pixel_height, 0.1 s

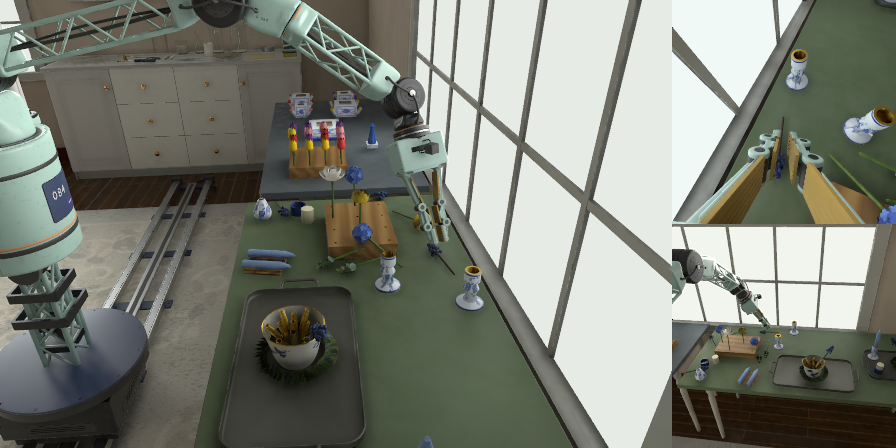R 232 611 1060, 23 87 -43, -95 10 -30, 14. Base. Camera 689, -1 48 88, 100 3 0

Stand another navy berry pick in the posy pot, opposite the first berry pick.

R437235072500499498500 B500500500
